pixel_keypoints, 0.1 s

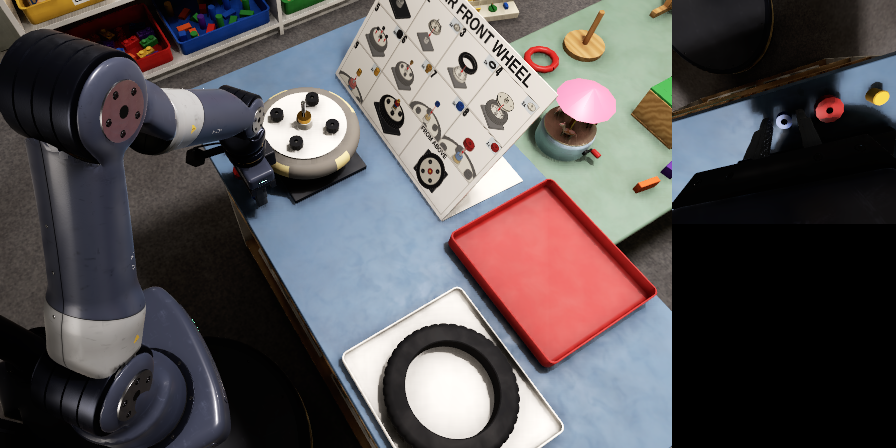R -152 -63 972, -1 48 88, -51 -76 41, 36. Base. Camera 843, 0 -47 -88

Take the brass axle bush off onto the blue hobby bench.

R409384484426460484411425487 B500500500
